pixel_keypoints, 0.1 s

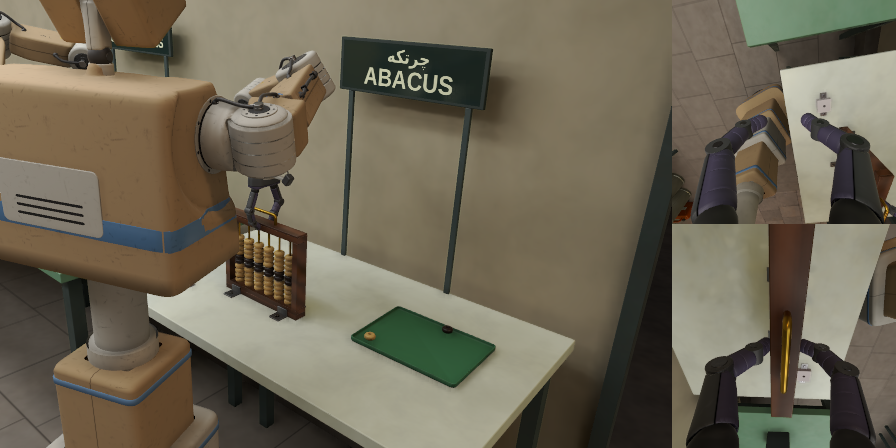R -174 -5 1402, -4 93 36, -64 25 -73, 27, tips 0 -21 146, 0 23 146. L -576 -106 1429, -4 94 35, 73 -21 65, 39, tips 0 28 146, 0 -28 147. Base. Camera 712, 4 -94 -35

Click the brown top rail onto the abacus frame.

R428429502433497498423501506t500525489i500462481 L264364500280432499259438502t500499500i500500500 B500500500
